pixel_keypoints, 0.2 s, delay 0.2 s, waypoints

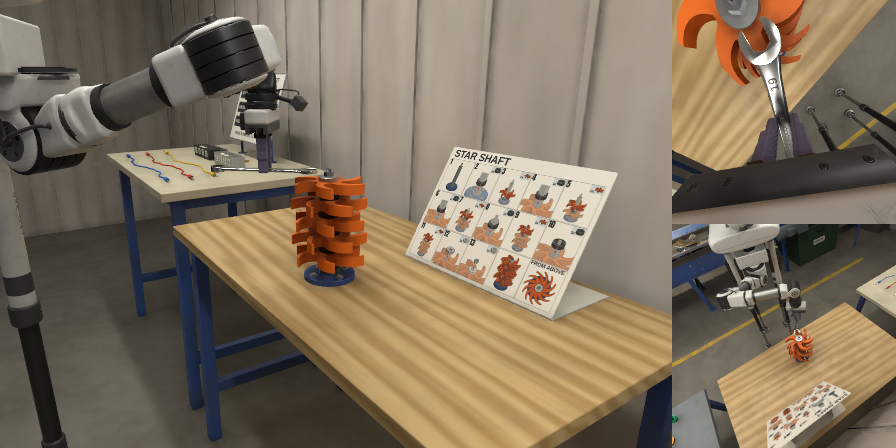R -152 -124 1081, 1 96 29, -11 29 -95, 19. Base. Camera 446, 0 -96 -29

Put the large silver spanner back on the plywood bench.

R436323421440414416436417431 B500500500
